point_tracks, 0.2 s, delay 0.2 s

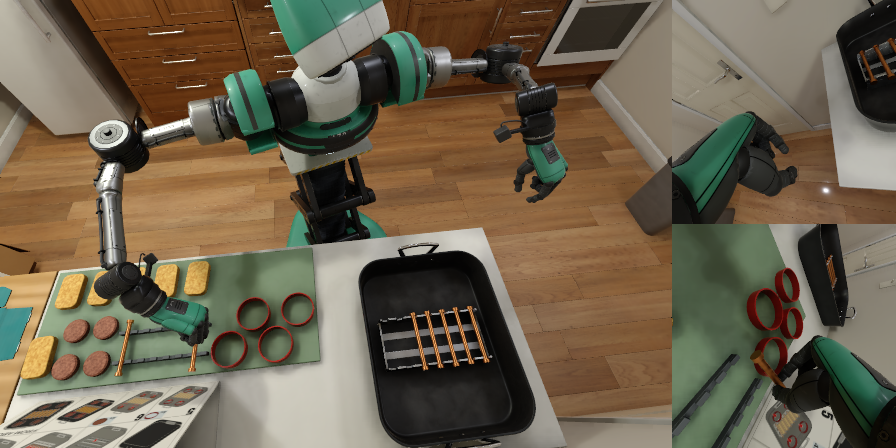R -322 264 735, -5 86 51, 99 -3 15, 0, tips 15 36 124, 16 57 126, 6 44 65, -10 41 58, -22 41 52. L 460 -75 780, 3 51 86, -53 -72 45, 10, tips 15 -29 124, 15 -64 125, 7 -44 74, -10 -40 66, -21 -39 59. Base. Camera 846, -2 -51 -86
0: (184.9, 299.6, 0.673)
1: (190.0, 338.4, 0.733)
2: (199.2, 337.7, 0.736)
3: (0.015, 0.036, 0.124)
4: (0.016, 0.057, 0.126)
5: (0.006, 0.044, 0.065)
6: (-0.010, 0.041, 0.058)
7: (-0.022, 0.041, 0.052)
10: (551.5, 158.6, 0.677)
11: (519.3, 188.1, 0.787)
12: (529.1, 196.5, 0.773)
13: (0.015, -0.029, 0.124)
14: (0.015, -0.064, 0.125)
15: (0.007, -0.044, 0.074)
16: (-0.010, -0.040, 0.066)
17: (-0.021, -0.039, 0.059)
base: (0.000, 0.000, 0.000)

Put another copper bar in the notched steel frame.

0: (229.7, 297.8, 0.660)
1: (234.8, 337.3, 0.722)
2: (243.9, 336.4, 0.723)
3: (0.016, 0.043, 0.122)
4: (0.017, 0.049, 0.123)
7: (-0.021, 0.040, 0.052)
10: (551.6, 158.7, 0.677)
11: (519.3, 188.1, 0.787)
12: (529.2, 196.6, 0.773)
14: (0.016, -0.064, 0.125)
15: (0.006, -0.043, 0.073)
